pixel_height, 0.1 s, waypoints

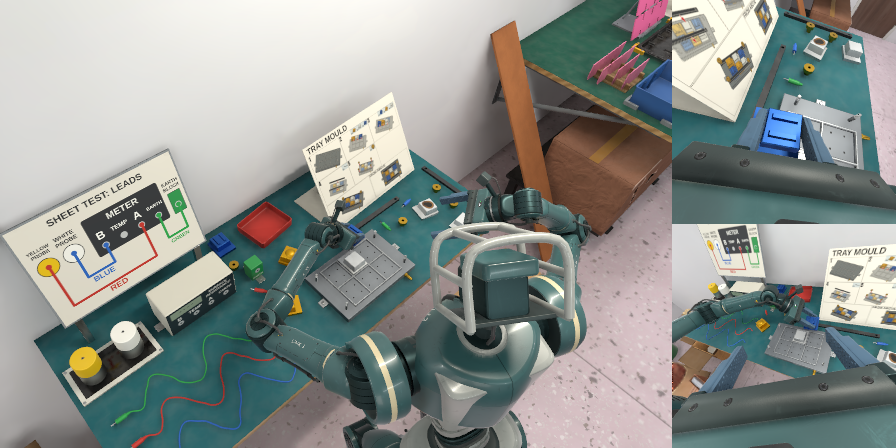R 304 991 849, -81 54 24, 30 1 95, 110. L 110 1264 1016, 51 63 58, 75 0 -66, 47. Base. Camera 1362, 3 77 64, 100 -4 0

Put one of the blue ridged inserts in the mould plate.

R440216372 L366236091500509500491 B500500500
